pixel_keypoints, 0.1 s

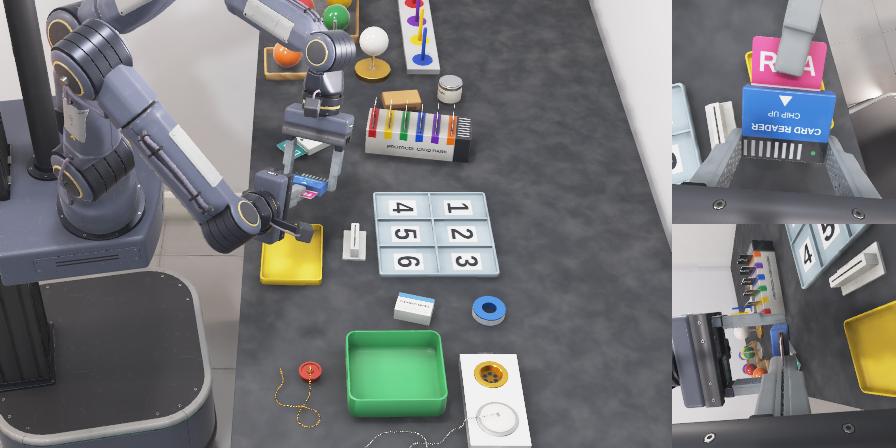R -65 -52 1865, 41 -24 88, -16 93 33, 0. L -45 -78 1930, -15 93 32, -95 -23 21, 70. Camera 1380, 2 -73 -68

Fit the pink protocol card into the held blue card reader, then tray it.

R426477499461442499458463500 L482331499451423498495438499
